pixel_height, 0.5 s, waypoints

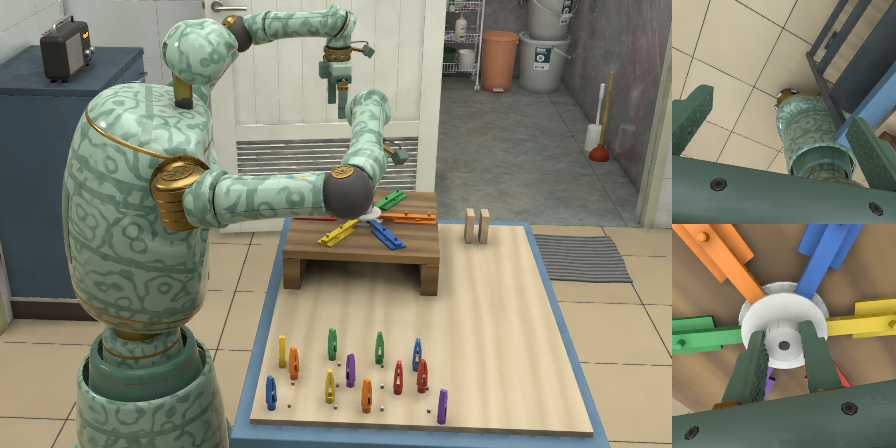R 66 729 1557, -1 100 0, -46 0 -89, 27. L 6 647 1973, -1 100 0, 21 0 -98, 110. Base. Camera 864, 0 44 90, 100 -1 0

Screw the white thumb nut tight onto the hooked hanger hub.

R364204134499582501473 L336105216 B500500500
